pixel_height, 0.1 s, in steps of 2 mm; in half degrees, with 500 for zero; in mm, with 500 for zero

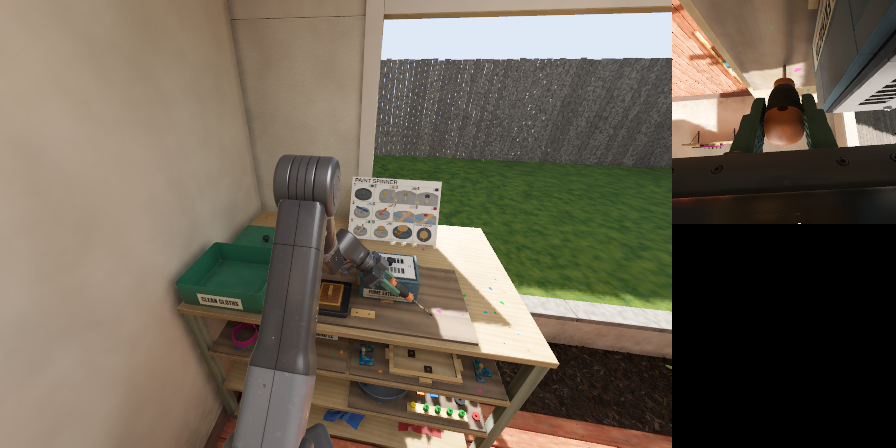R 188 602 606, 73 67 -12, 16 0 99, 31. Camera 1577, 0 52 86, 100 0 0

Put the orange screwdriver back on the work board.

R391290481511500515494
